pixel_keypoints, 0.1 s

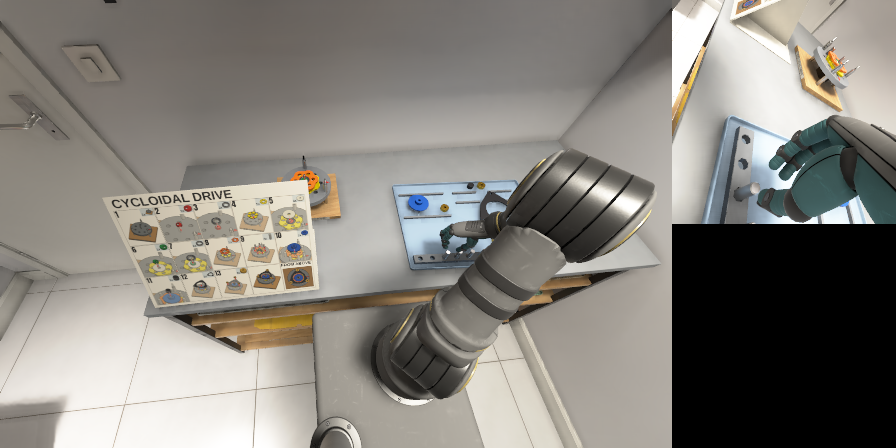R 305 58 693, 0 55 84, -89 -39 26, 18, tips 13 24 105, 20 55 105, 5 55 105. Base. Head -6 57. Camera 690, 0 -55 -83

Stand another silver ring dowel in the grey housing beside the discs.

R635494500623537500608528499t499499500i500500500m500500500 B500500500
